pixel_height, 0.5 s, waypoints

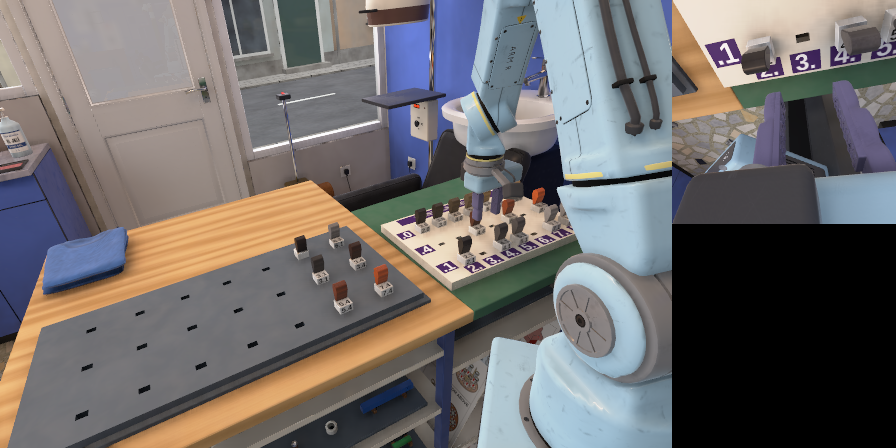R 240 371 670, 0 100 0, 91 0 42, 34. Base. Camera 495, -5 48 88, 99 10 0

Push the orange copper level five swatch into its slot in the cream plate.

R390248112500498500500 B500500500
